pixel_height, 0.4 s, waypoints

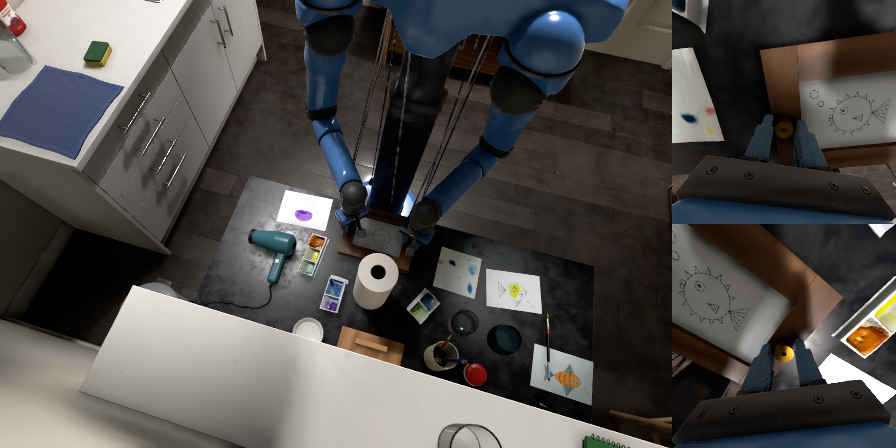R 67 1200 525, 0 100 0, -87 0 -49, 31. L 270 1199 464, 0 100 0, -83 0 56, 32. Base. Camera 1244, 1 91 40, 100 -2 0

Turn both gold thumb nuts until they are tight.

R349225045500493500500 L410241045500456500500 B500500500
